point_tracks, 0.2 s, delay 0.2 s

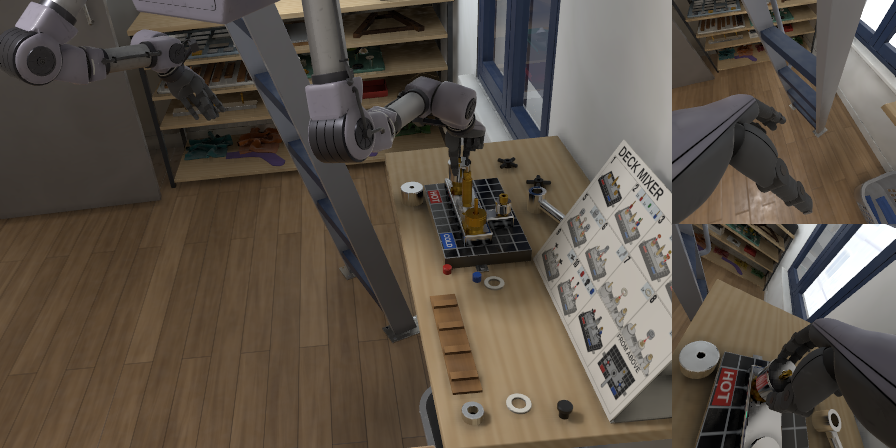R 280 -139 1512, 10 83 56, 35 -55 76, 46, tips 15 17 124, 23 77 126, 5 79 125, -12 43 56, -28 40 51. L -298 -275 1627, 56 79 24, 5 25 -97, 96, tips 15 12 123, 26 -105 124, 5 -106 125, -16 -106 122, -40 -102 103. Base. Camera 867, -10 -83 -56
0: (457.6, 114.2, 1.445)
1: (454.1, 169.3, 1.487)
2: (460.2, 155.4, 1.537)
3: (0.015, 0.017, 0.124)
4: (0.023, 0.077, 0.126)
5: (0.005, 0.079, 0.125)
6: (-0.012, 0.043, 0.056)
7: (-0.028, 0.040, 0.051)
10: (184.3, 70.1, 1.599)
11: (211.1, 113.5, 1.571)
12: (216.9, 109.4, 1.683)
13: (0.015, 0.012, 0.123)
14: (0.026, -0.105, 0.124)
15: (0.005, -0.106, 0.125)
16: (-0.016, -0.106, 0.122)
17: (-0.040, -0.102, 0.103)
base: (0.000, 0.000, 0.000)

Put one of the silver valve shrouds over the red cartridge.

0: (457.5, 121.5, 1.455)
1: (454.0, 176.3, 1.495)
2: (460.2, 161.7, 1.548)
3: (0.016, 0.015, 0.124)
4: (0.023, 0.079, 0.126)
5: (0.005, 0.081, 0.126)
7: (-0.027, 0.040, 0.051)
10: (184.3, 70.1, 1.599)
11: (211.1, 113.5, 1.571)
12: (217.0, 109.4, 1.683)
